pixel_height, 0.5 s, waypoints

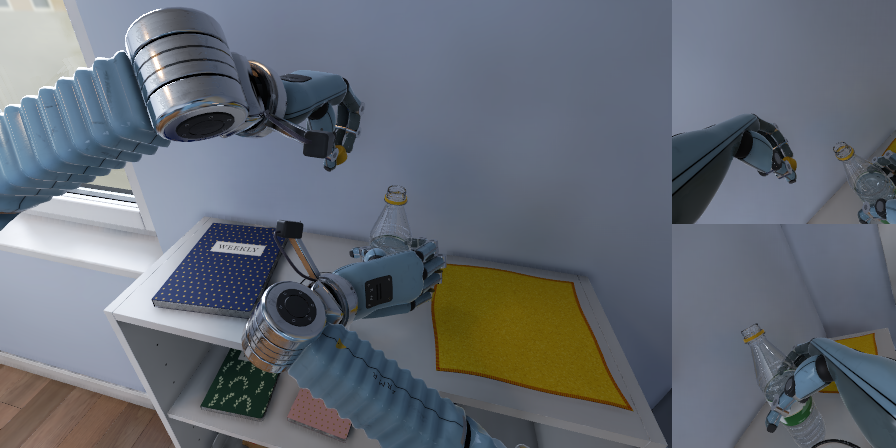R 81 339 431, -13 40 91, 99 0 14, 69, tips 16 41 127, 25 126 127, 6 128 127, -11 126 122, -27 128 106. L -1 181 448, 11 95 29, -42 31 -85, 23, tips 17 -71 128, 25 -109 128, 7 -112 128, -11 -105 123, -28 -108 106. Camera 443, 0 56 83, 100 0 0

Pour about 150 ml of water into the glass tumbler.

R387250104500500500476t500523501i499485499m500489499r500497500l500494500 L334149262500500500485t501488497i499508499m500508498r500500500l500499500
